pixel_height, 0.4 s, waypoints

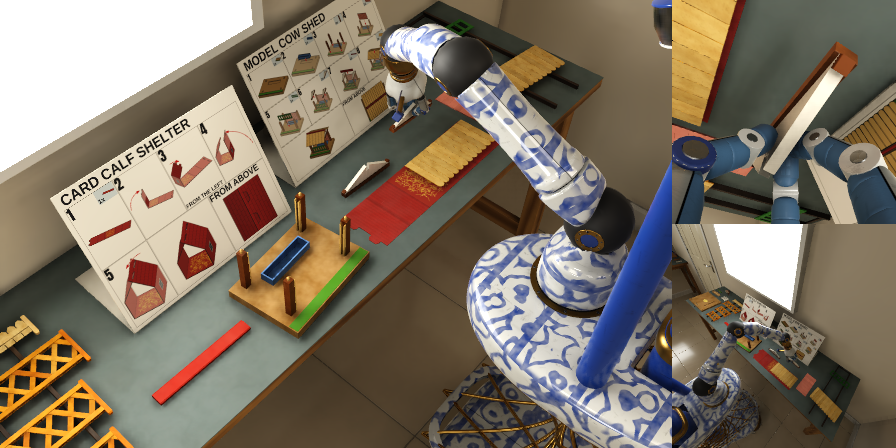R 173 1125 1354, 19 93 32, -73 -9 68, 3, tips 0 -14 146, 5 5 146, -7 5 144. Base. Camera 1207, 0 75 66, 100 0 0

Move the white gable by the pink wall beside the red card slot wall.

R403116057498504489497t500514493i487490491m512491492 B500500500
